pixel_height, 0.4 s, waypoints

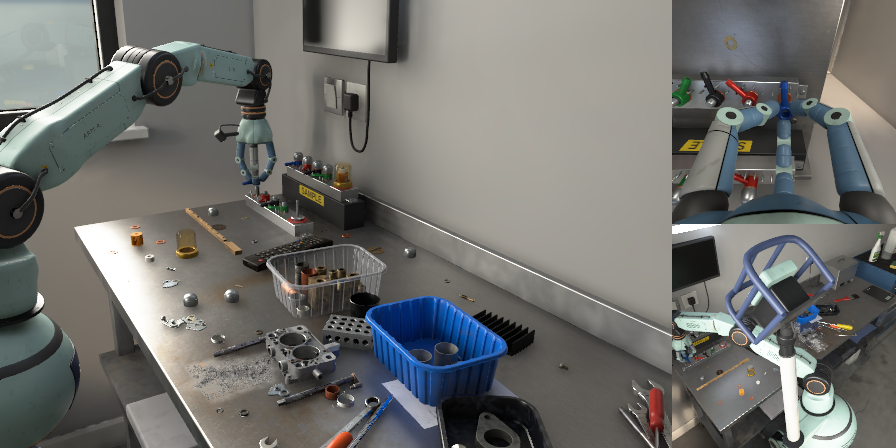R -196 413 1502, 0 100 1, -6 -1 100, 16, tips 0 -15 146, 14 8 146, -14 8 146. Base. Camera 488, 0 34 94, 100 -1 0

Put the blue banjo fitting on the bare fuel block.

R256180065500500500485t500505498i493497497m507497497
